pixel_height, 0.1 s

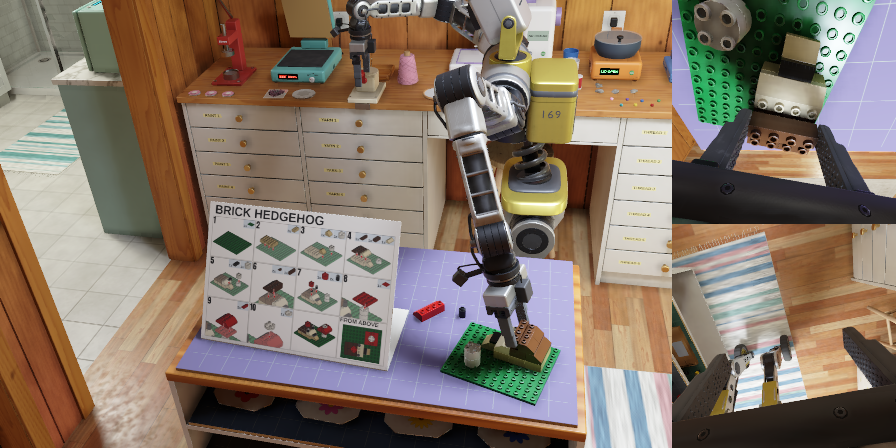R 20 790 2049, 0 100 0, 24 0 97, 110. L 283 942 1022, 24 96 -15, 52 0 85, 63. Base. Camera 1019, -4 55 84, 100 8 0

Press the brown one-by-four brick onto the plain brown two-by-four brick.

R362075229 L516329076500500500490
